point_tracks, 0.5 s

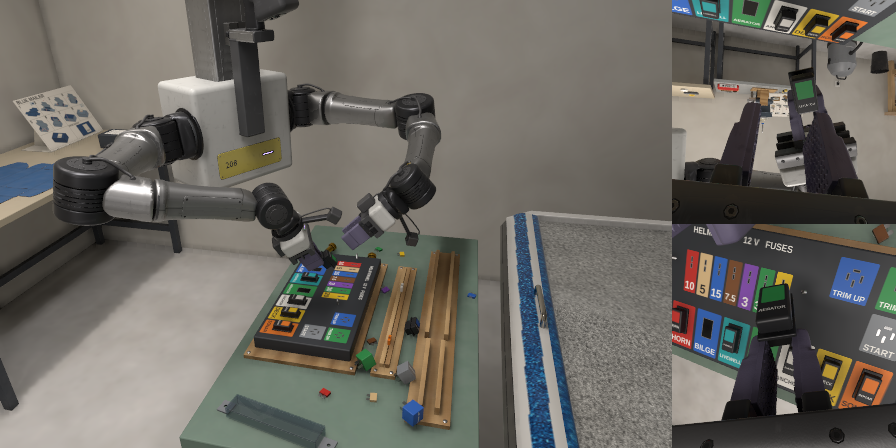R -50 77 1092, 44 65 62, 18 61 -77, 16. L 34 28 1101, -74 62 26, -5 33 -94, 36. Base. Camera 705, -2 -90 -44
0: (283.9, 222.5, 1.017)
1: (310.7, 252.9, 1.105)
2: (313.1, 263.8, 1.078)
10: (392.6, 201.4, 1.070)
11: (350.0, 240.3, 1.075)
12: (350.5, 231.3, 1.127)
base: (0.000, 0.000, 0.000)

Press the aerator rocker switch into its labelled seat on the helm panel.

0: (283.5, 219.8, 1.030)
1: (310.7, 250.0, 1.116)
2: (312.6, 256.1, 1.101)
10: (388.5, 208.5, 1.082)
11: (347.3, 248.0, 1.087)
12: (341.0, 231.7, 1.129)
